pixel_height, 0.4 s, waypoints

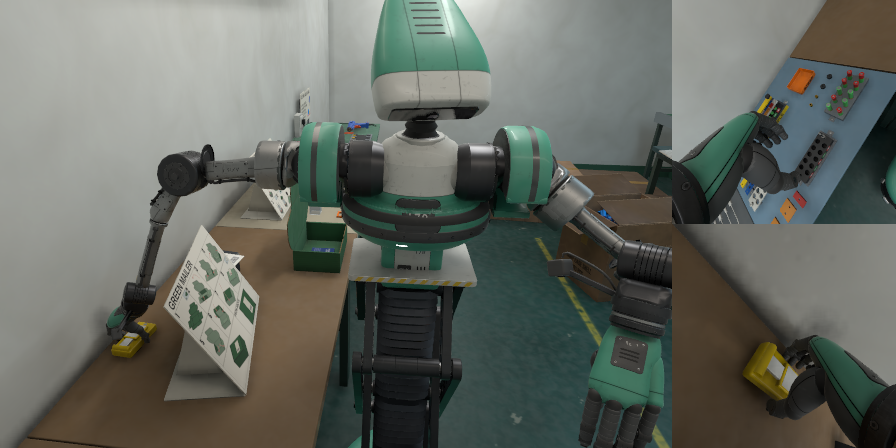R -563 805 1015, 12 94 33, -98 5 21, 65, tips 15 7 124, 21 87 125, 4 87 126, -12 87 122, -27 87 110. L 345 494 449, 7 99 12, 53 -14 83, 53, tips 15 -13 124, 21 -81 126, 4 -81 125, -13 -81 121, -28 -83 110. Base. Camera 824, 0 41 91, 100 0 0

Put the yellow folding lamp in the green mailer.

R132337019500500500490t500506500i500494500m500495500r500495500l500498500 L594419329500500500501t501500500i500500500m500500500r500500500l500501500 B500500500
